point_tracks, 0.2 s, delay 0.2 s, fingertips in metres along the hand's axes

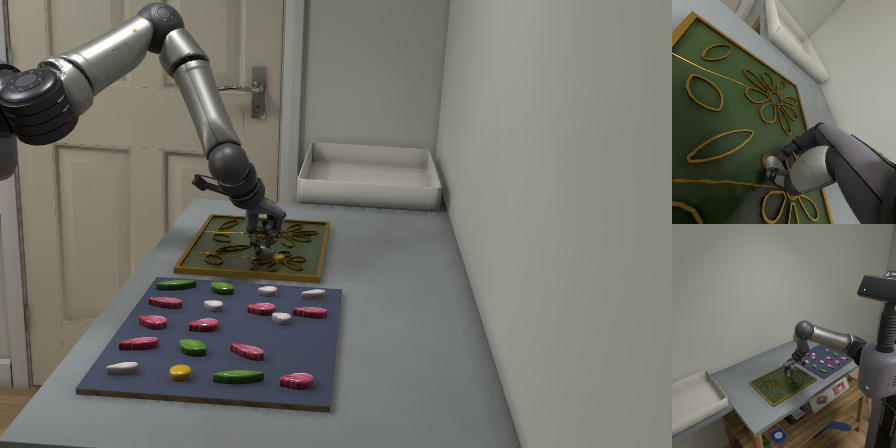R -138 43 1500, -6 95 30, 68 -18 71, 4, tips 13 28 104, 13 52 105, 6 38 52, -8 36 47. Base. Camera 520, 5 -95 -30
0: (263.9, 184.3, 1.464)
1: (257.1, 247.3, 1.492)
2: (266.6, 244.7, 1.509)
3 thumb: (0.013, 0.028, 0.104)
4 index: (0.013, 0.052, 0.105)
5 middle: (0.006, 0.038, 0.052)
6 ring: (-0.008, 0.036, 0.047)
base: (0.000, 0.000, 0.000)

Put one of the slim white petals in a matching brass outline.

0: (264.0, 184.7, 1.465)
1: (256.6, 247.8, 1.491)
2: (267.3, 244.9, 1.510)
3 thumb: (0.013, 0.026, 0.104)
4 index: (0.013, 0.054, 0.105)
